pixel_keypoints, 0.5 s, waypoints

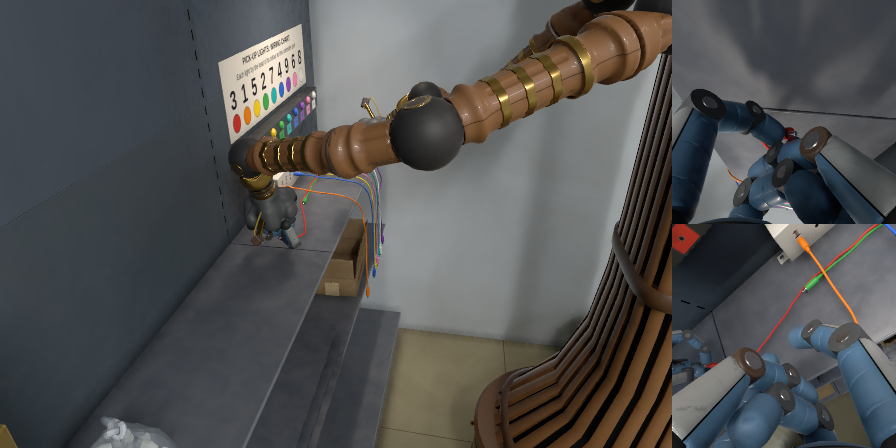R 18 -151 1336, -70 53 48, 70 65 30, 0, tips 0 27 138, 20 0 180, 0 -23 90, -20 0 179. L -127 37 1233, 18 61 77, -78 57 -26, 0, tips 0 -29 137, 13 0 157, 0 23 89, -14 0 158. Base. Camera 1641, -5 -88 -48

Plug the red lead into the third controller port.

R530415443491453436496461438t500501498i500500500m500500502r500500500 L429484480445533479452528475t500497493i496500497m500500503r503500498 B500500500
